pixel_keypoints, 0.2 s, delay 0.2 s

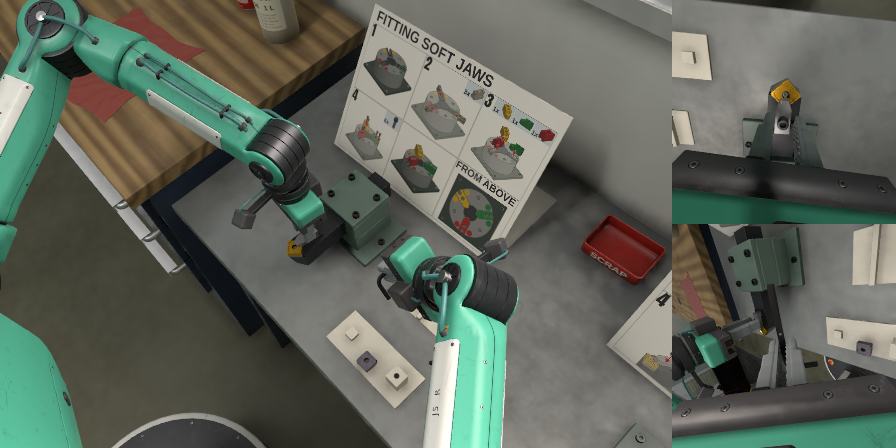R 78 68 839, -38 -4 92, 56 79 26, 6. L -55 9 981, 13 53 84, -59 -64 49, 21. Base. Camera 944, -13 -52 -84

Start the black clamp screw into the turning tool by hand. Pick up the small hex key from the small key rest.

R596585500548560501556575499 L453447499456507492479507507 B500500500
